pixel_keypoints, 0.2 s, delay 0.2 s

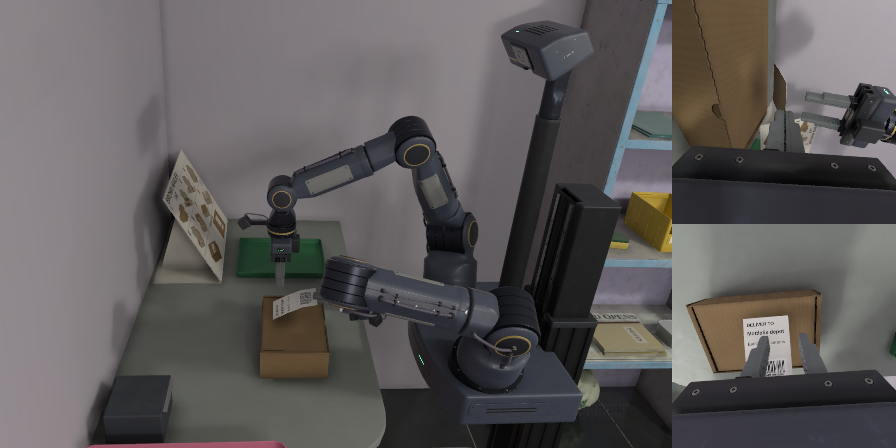R -138 131 1427, -7 90 43, -10 -43 90, 36. L -43 179 1419, -99 5 16, -12 -89 -44, 0. Base. Camera 908, 7 -90 -43

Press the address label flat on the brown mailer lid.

R444552496442625496442606496 L530621507481624510482630508 B500500500
